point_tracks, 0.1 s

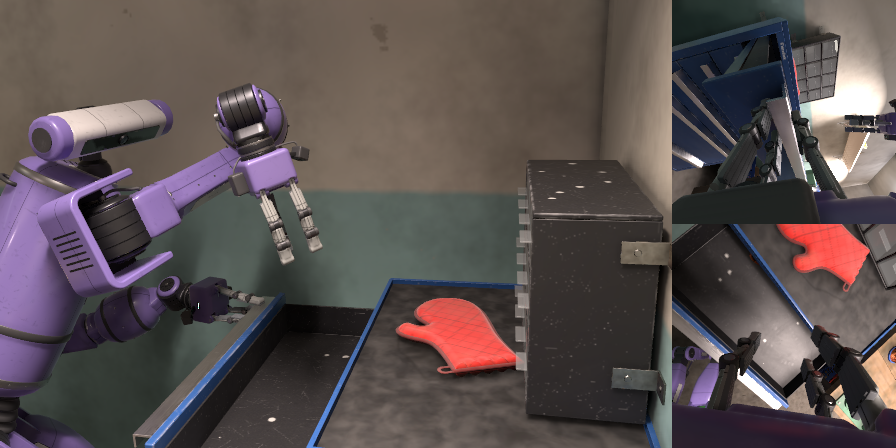R -77 36 1173, 32 93 20, 38 6 -92, 68. L -184 193 1548, 87 9 -49, -5 -96 -27, 23. Camera 666, -4 -96 -26
0: (266.8, 178.9, 1.149)
1: (282.5, 241.5, 1.213)
2: (299.0, 246.1, 1.132)
10: (213.8, 299.6, 1.606)
11: (253.9, 298.3, 1.542)
12: (255.5, 315.8, 1.554)

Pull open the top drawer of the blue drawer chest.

0: (266.3, 178.6, 1.150)
1: (282.1, 241.3, 1.214)
2: (298.5, 245.7, 1.132)
10: (206.5, 298.1, 1.612)
11: (246.7, 301.8, 1.552)
12: (247.4, 309.9, 1.557)
